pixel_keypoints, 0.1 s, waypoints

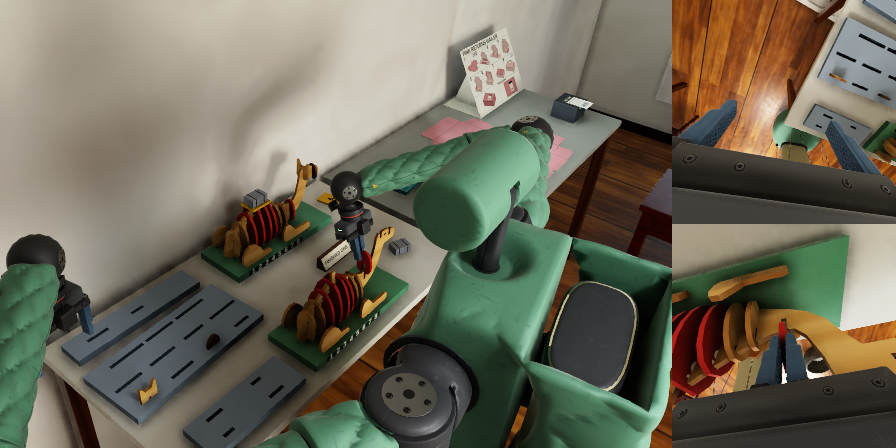R 66 86 1820, 18 88 44, 63 -44 64, 7. L -501 228 1193, -4 80 59, 47 -51 72, 110. Base. Camera 1296, 4 -80 -59

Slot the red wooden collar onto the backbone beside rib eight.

R515493504520551505524546502 L214612500254651500199719500 B500500500
